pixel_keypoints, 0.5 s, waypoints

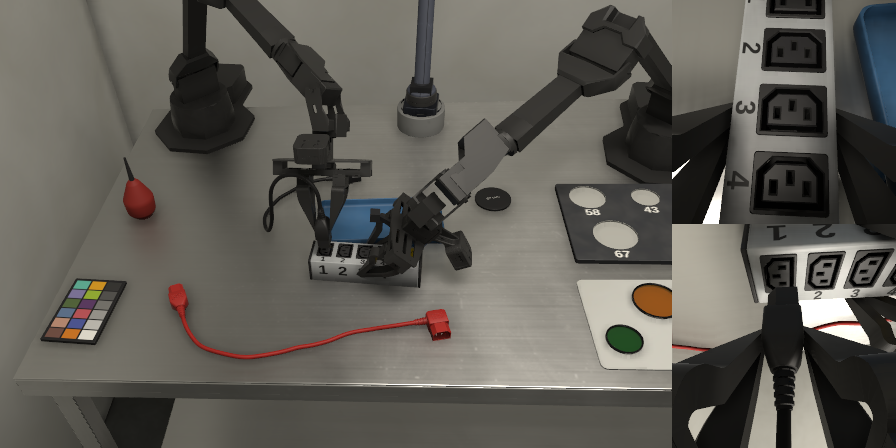R -21 1 1002, -1 99 15, 99 3 -15, 21. L 51 62 1042, -58 57 59, 17 -62 76, 50. Camera 762, -6 -75 -66

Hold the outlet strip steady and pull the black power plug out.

R485383496474499496496500497 L578493500533535498527576502
